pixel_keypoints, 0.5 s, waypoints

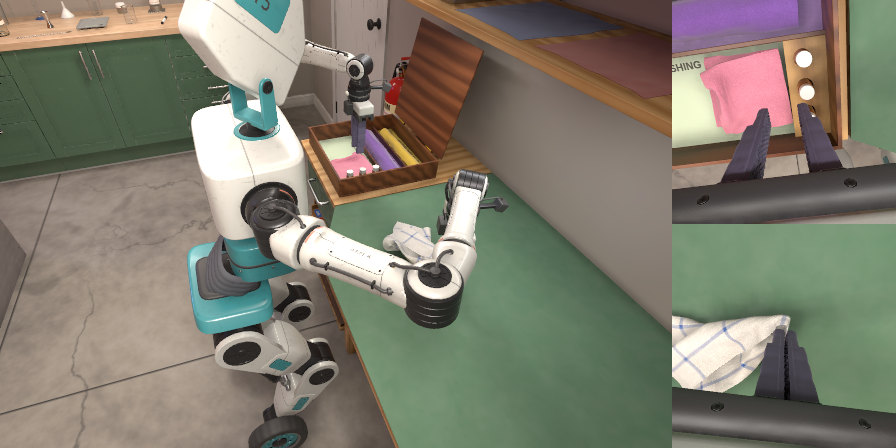R 280 99 1014, 3 68 73, -4 73 -68, 2. L 71 -255 1327, 1 75 66, 31 62 -72, 33. Base. Camera 812, -1 -75 -66

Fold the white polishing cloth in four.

R627524497614568494615575499 L521332500523389499518377500 B500500500
